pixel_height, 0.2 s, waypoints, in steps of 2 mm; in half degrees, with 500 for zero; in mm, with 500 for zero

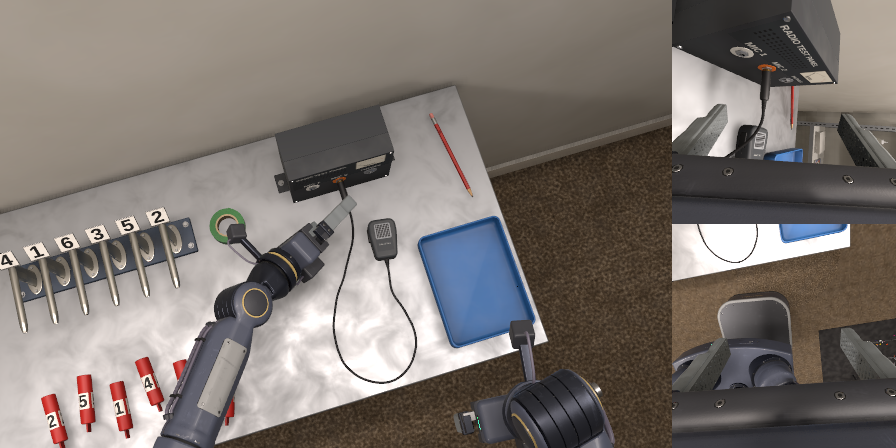R 216 986 -10, 0 100 0, 98 0 21, 110. L -11 1200 295, 56 43 71, 48 -87 14, 110. Camera 2116, 0 97 23, 100 0 0

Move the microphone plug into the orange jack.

R506411565500500500500 L329227471500500500500
